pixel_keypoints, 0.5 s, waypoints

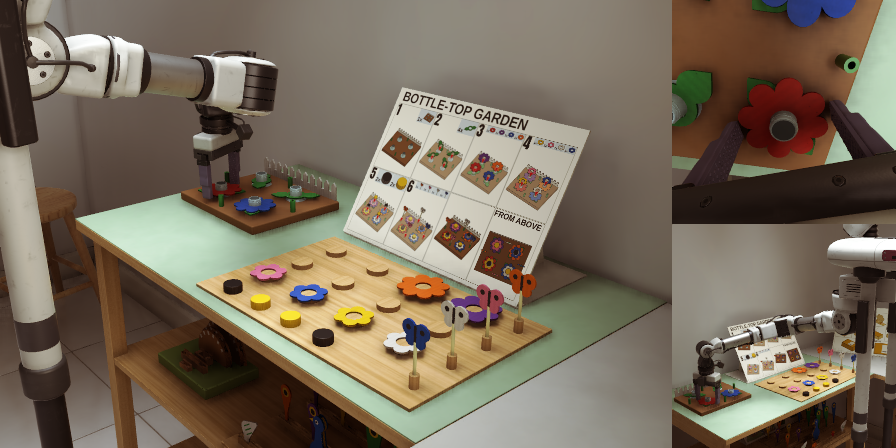R -243 -81 1738, 1 93 37, -47 34 -82, 87. Base. Camera 601, 0 -93 -37

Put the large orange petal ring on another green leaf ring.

R394342471 B500500500
